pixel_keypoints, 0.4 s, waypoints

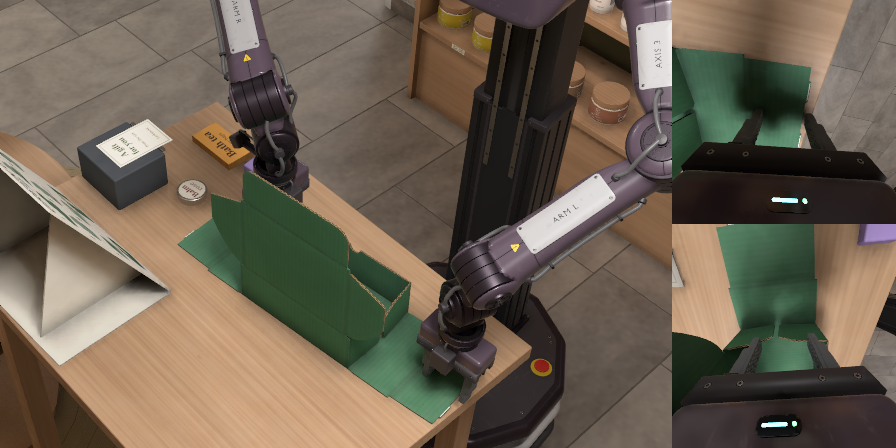R -98 9 1797, -2 69 72, 65 -53 53, 66. L 172 244 1680, -7 67 74, 76 52 -40, 60. Base. Camera 1385, 3 -70 -72

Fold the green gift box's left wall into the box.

R440433506424533505460489506 L617652497623741498585697497 B500500499
